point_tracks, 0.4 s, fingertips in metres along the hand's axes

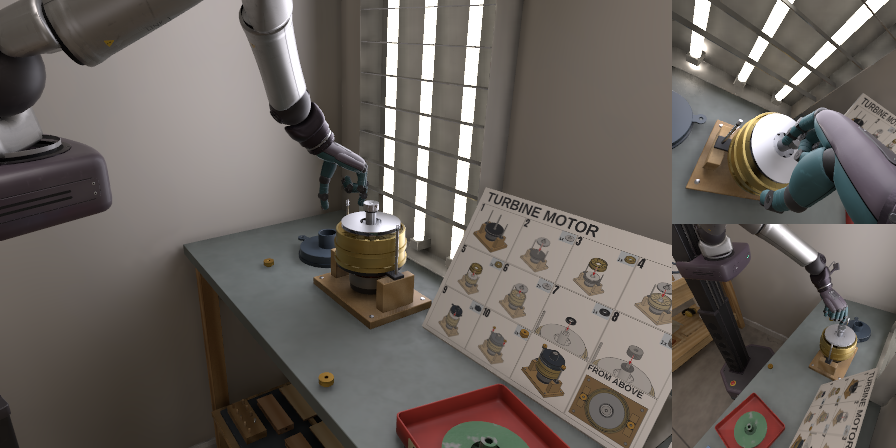R 20 -47 1078, 0 93 37, 95 -12 28, 44, tips 16 3 124, 15 81 126, 7 44 74, -10 40 66, -22 39 59. Base. Camera 572, -1 -93 -37
0: (344.7, 143.2, 1.035)
1: (329.7, 201.9, 1.069)
2: (359.1, 198.7, 1.087)
3 thumb: (0.016, 0.003, 0.124)
4 index: (0.015, 0.081, 0.126)
5 middle: (0.007, 0.044, 0.074)
6 ring: (-0.010, 0.040, 0.066)
7 little: (-0.022, 0.039, 0.059)
base: (0.000, 0.000, 0.000)

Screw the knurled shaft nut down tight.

0: (357.1, 143.9, 1.027)
1: (340.2, 203.2, 1.061)
2: (372.6, 199.6, 1.081)
3 thumb: (0.015, 0.003, 0.124)
4 index: (0.016, 0.095, 0.124)
7 little: (-0.021, 0.039, 0.059)
